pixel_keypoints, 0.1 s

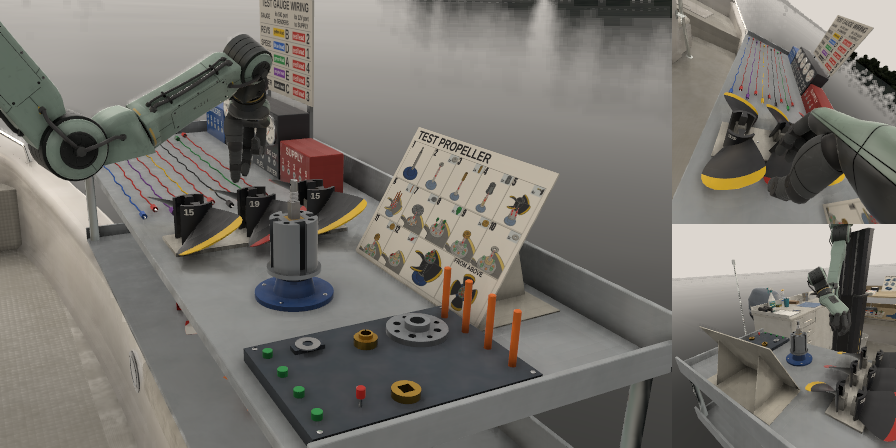R -197 -110 1474, -10 95 31, 1 -31 95, 36, tips 19 26 149, 31 80 150, 8 81 150, -13 49 79. Base. Camera 1466, 1 -94 -33

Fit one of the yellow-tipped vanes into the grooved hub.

R396330525391421527393413520t501509497i499493498m500493498r500500500 B500500500
